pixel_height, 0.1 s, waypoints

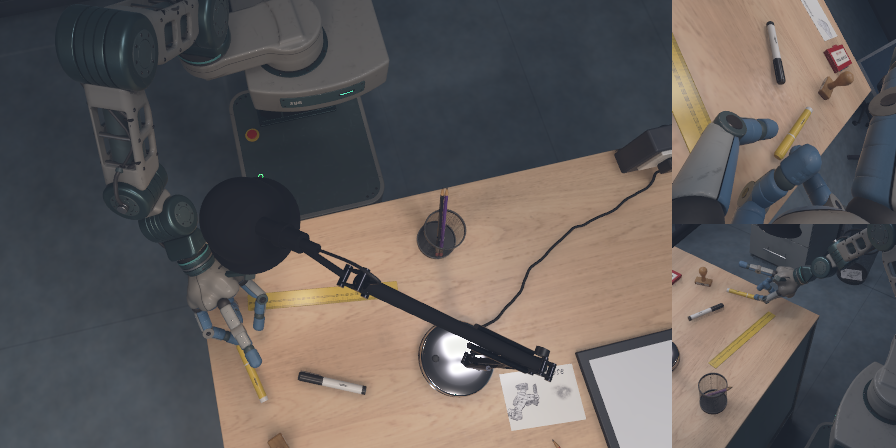R -175 936 47, 40 64 -65, -84 -2 -54, 25, tips 0 -22 158, 128 0 134, 0 22 158, 25 0 108. Camera 1011, -1 97 26, 100 1 0

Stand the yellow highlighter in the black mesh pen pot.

R237339043501511499501t500500500i500500501m500500500r499500490
